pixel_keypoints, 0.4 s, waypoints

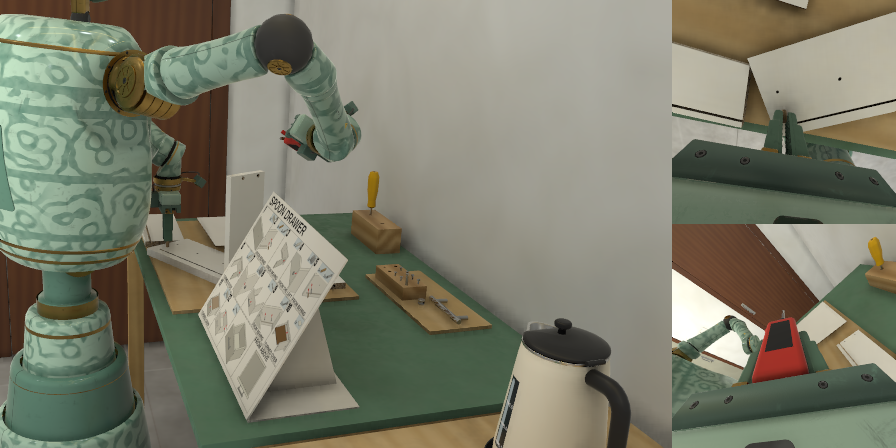R -78 -182 1625, -39 -7 92, 78 51 37, 42. L -421 28 1881, -7 96 28, 35 29 -89, 6. Base. Camera 644, 7 -96 -28

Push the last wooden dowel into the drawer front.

R484371500454363501473383499 L332448500333519502331516499 B500500500
